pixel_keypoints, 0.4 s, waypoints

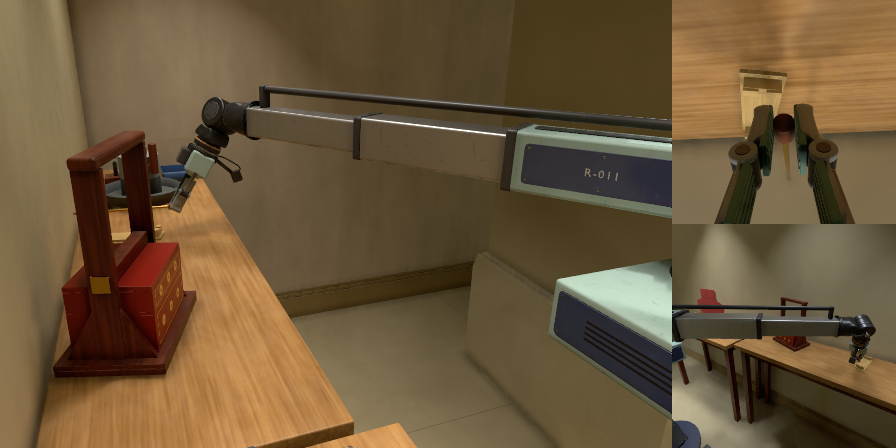R -367 -47 1231, -49 86 13, 31 32 -89, 15. Camera 440, 1 -95 -32

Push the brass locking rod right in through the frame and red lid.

R363387488339459462344462476
